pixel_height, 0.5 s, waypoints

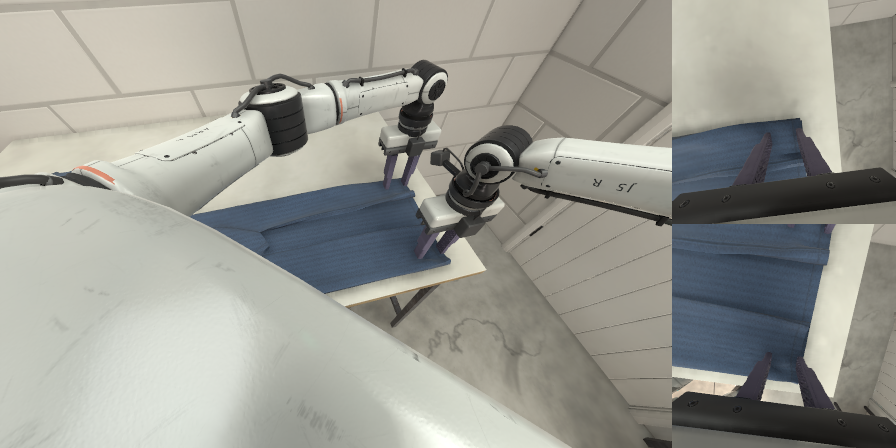R 216 449 249, 0 100 0, 97 0 24, 44. L 170 450 468, 0 100 0, 97 0 23, 45. Base. Head 32 54. Camera 471, 0 81 58, 100 0 0

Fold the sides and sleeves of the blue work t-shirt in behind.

R430248023500500500499 L395181022500500500499 B500500500 E500500
